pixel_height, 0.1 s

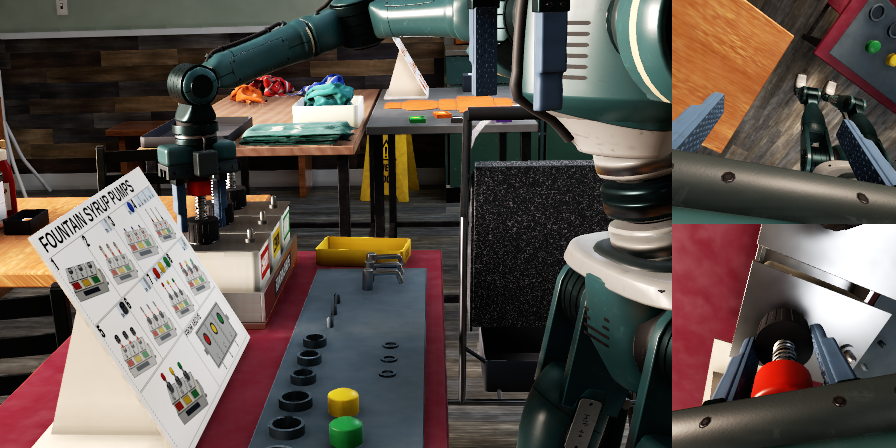R -217 353 1551, 0 100 0, 88 0 47, 50. L 141 89 843, 0 100 0, -26 0 96, 110. Base. Camera 499, -1 23 97, 100 3 0

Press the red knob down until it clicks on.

R200220146500512500495 L513087410 B500500500
